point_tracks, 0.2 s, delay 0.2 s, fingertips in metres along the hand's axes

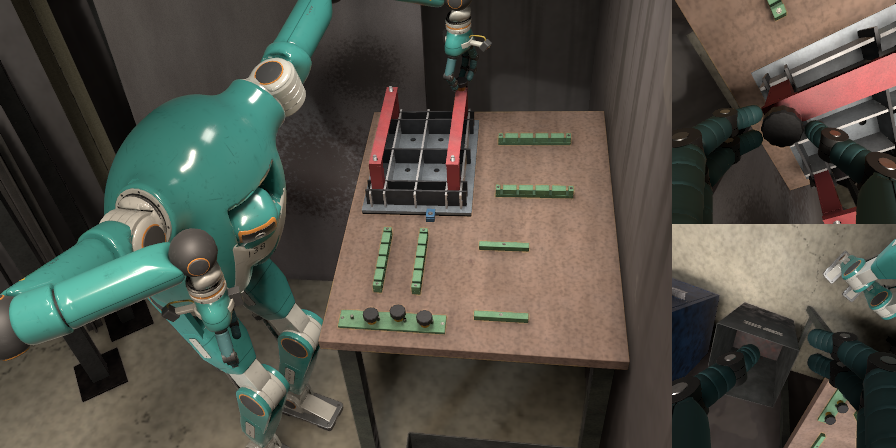R -179 209 1279, 14 71 69, -22 -66 72, 39, tips 0 -29 146, 12 27 147, -12 27 147. L 313 -362 1885, 14 70 70, -61 62 -50, 34, tips 0 26 145, 12 -25 146, -12 -25 146. Base. Camera 1267, -14 -71 -69
0: (212.1, 300.4, 1.196)
1: (232.3, 358.8, 1.258)
2: (228.1, 332.0, 1.300)
3 thumb: (0.000, -0.029, 0.146)
4 index: (0.012, 0.027, 0.147)
5 middle: (-0.012, 0.027, 0.147)
10: (457.9, 37.2, 1.802)
11: (453.6, 84.7, 1.872)
12: (464.9, 73.4, 1.899)
13 thumb: (0.000, 0.026, 0.145)
14 index: (0.012, -0.025, 0.146)
15 middle: (-0.012, -0.025, 0.146)
base: (0.000, 0.000, 0.000)

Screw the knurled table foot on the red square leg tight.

0: (212.2, 300.5, 1.196)
1: (232.4, 359.0, 1.258)
2: (228.2, 332.0, 1.300)
4 index: (0.012, 0.028, 0.147)
5 middle: (-0.012, 0.028, 0.147)
10: (458.1, 37.2, 1.801)
11: (463.4, 84.9, 1.864)
12: (455.6, 73.3, 1.905)
13 thumb: (0.000, 0.027, 0.145)
14 index: (0.012, -0.026, 0.146)
15 middle: (-0.012, -0.026, 0.146)
